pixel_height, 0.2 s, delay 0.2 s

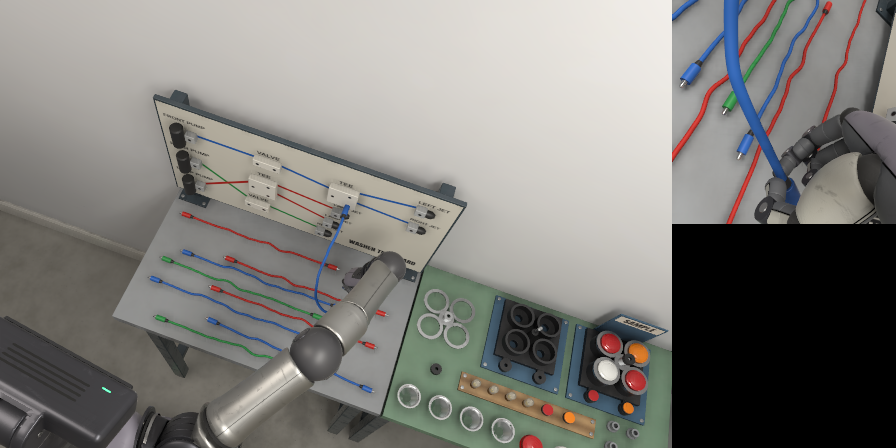R 202 1319 447, 26 93 -25, -76 36 54, 0, tips 15 31 90, 16 45 92, 5 38 53, -8 36 46. Base. Camera 1443, 10 89 44, 99 -11 0

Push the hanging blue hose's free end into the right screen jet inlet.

R372287192480464449501t502514492i503487491m500500500r500500500 B500500500
